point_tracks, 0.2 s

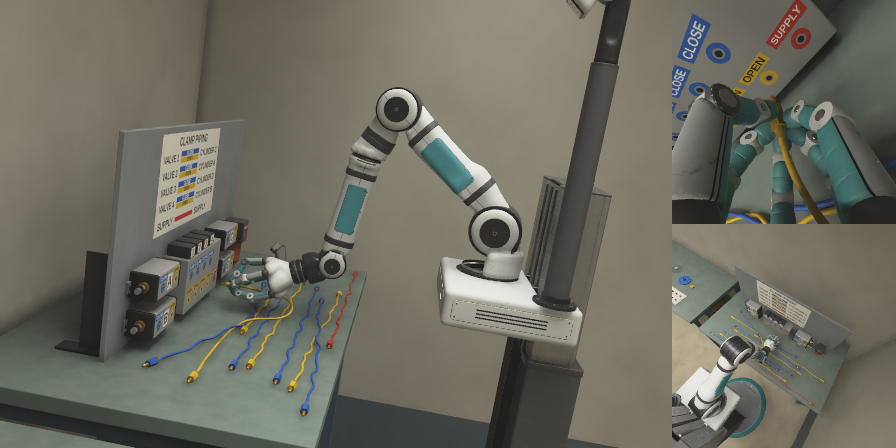R -252 162 1735, -96 27 5, 26 96 -12, 7, tips 0 -22 143, 10 -4 144, 5 4 143, -5 3 143, -10 -5 144. Base. Camera 565, 15 -97 -19
0: (280.0, 275.3, 1.729)
1: (232.5, 282.8, 1.737)
2: (235.1, 293.2, 1.733)
3: (0.000, -0.022, 0.143)
4: (0.010, -0.004, 0.144)
5: (0.005, 0.004, 0.143)
6: (-0.005, 0.003, 0.143)
7: (-0.010, -0.005, 0.144)
base: (0.000, 0.000, 0.000)

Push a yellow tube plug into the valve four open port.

0: (276.6, 279.7, 1.731)
1: (228.2, 283.3, 1.739)
2: (232.2, 300.4, 1.733)
3: (0.000, 0.001, 0.128)
4: (-0.027, 0.009, 0.107)
5: (-0.017, -0.023, 0.108)
6: (0.018, -0.025, 0.107)
7: (0.027, 0.009, 0.108)
